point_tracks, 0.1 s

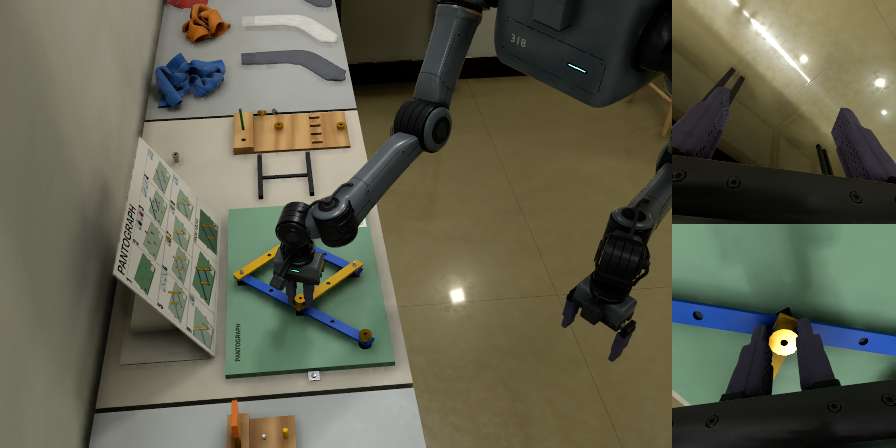R -74 156 1554, 1 74 67, -97 -15 17, 25. L 480 210 1386, 1 74 67, 65 51 -56, 94. Base. Camera 1220, 0 -74 -67
0: (297.3, 256.4, 1.473)
1: (310.0, 298.8, 1.550)
2: (289.3, 295.3, 1.558)
10: (606.3, 291.7, 1.305)
11: (617.1, 353.5, 1.354)
12: (565.7, 317.3, 1.418)
base: (0.000, 0.000, 0.000)

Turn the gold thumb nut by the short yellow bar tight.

0: (296.8, 256.4, 1.473)
1: (303.7, 298.0, 1.551)
2: (294.6, 295.8, 1.556)
10: (606.0, 291.6, 1.305)
11: (616.8, 353.4, 1.354)
12: (565.4, 317.2, 1.418)
